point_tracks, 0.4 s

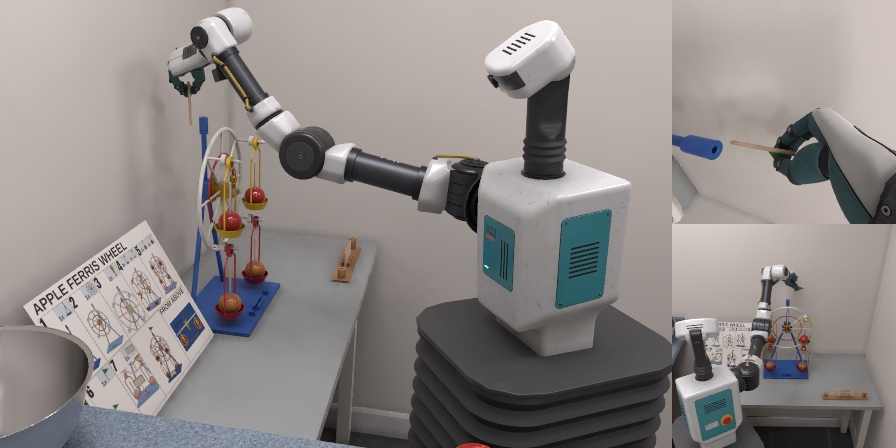R -338 -311 1480, -9 42 90, -100 -2 -9, 0, tips 15 41 124, 23 54 125, 6 54 125, -11 43 56, -22 42 51. Base. Camera 738, 4 -94 -34
0: (182.5, 54.4, 1.371)
1: (193.6, 88.9, 1.481)
2: (184.8, 88.6, 1.479)
3: (0.015, 0.041, 0.124)
4: (0.023, 0.054, 0.125)
5: (0.006, 0.054, 0.125)
6: (-0.011, 0.043, 0.056)
7: (-0.022, 0.042, 0.051)
base: (0.000, 0.000, 0.000)

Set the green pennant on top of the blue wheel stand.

0: (183.4, 42.5, 1.346)
1: (198.3, 78.6, 1.455)
2: (189.5, 78.2, 1.455)
3: (0.016, 0.054, 0.119)
4: (0.022, 0.047, 0.122)
5: (0.006, 0.048, 0.122)
7: (-0.021, 0.041, 0.052)
